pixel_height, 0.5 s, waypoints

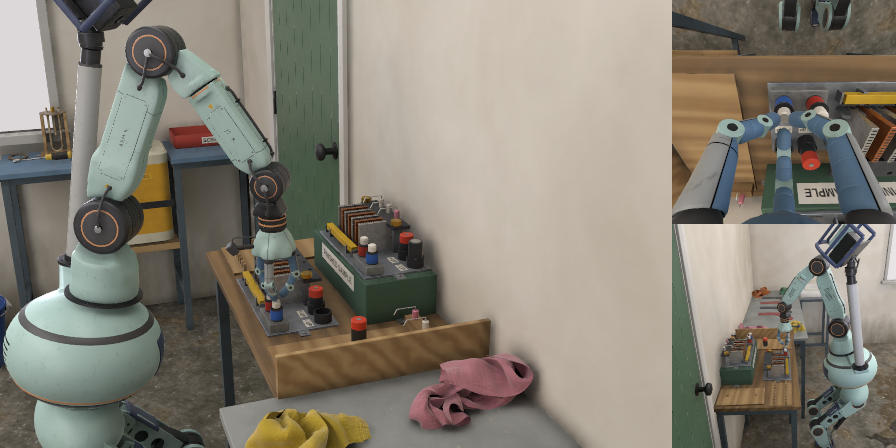R -141 695 1554, 0 100 1, 20 -1 98, 13, tips 0 -14 146, 13 8 147, -13 7 146. Base. Camera 782, 0 33 94, 100 1 0

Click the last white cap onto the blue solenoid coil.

R275293084499500500487t500509500i491495500m508495500
